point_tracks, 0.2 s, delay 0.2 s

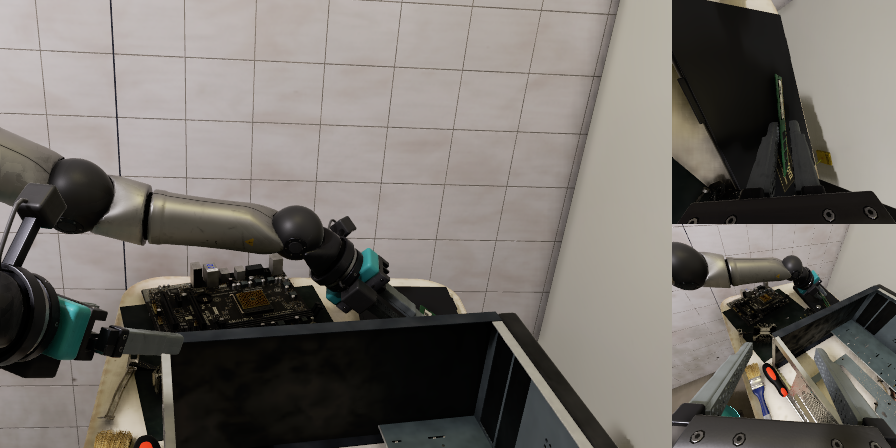R -185 92 677, 28 18 94, 91 26 -32, 80. L 112 143 1058, 71 58 40, 70 -58 -41, 13. Camera 636, 8 -89 -45
0: (38.1, 317.5, 0.564)
1: (80.2, 310.0, 0.693)
2: (173.4, 344.0, 0.661)
10: (355.2, 278.7, 1.010)
11: (425.1, 319.9, 1.051)
12: (407.1, 332.6, 1.065)

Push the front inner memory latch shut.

0: (38.0, 317.3, 0.564)
1: (80.1, 310.0, 0.693)
2: (173.4, 343.9, 0.661)
10: (338.9, 274.6, 1.010)
11: (409.6, 316.0, 1.051)
12: (391.7, 328.8, 1.065)
